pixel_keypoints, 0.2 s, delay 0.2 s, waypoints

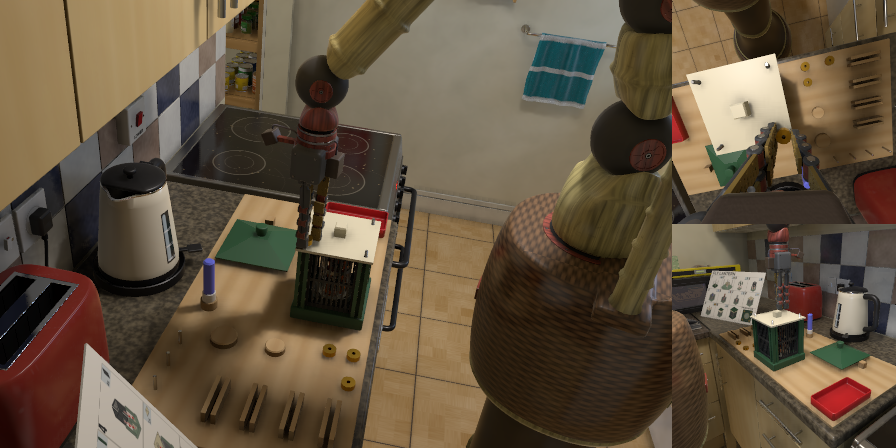R -52 15 1128, -11 84 53, -33 48 -82, 22. Camera 1738, 11 -84 -54

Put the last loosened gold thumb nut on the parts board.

R477419498472501495467515502
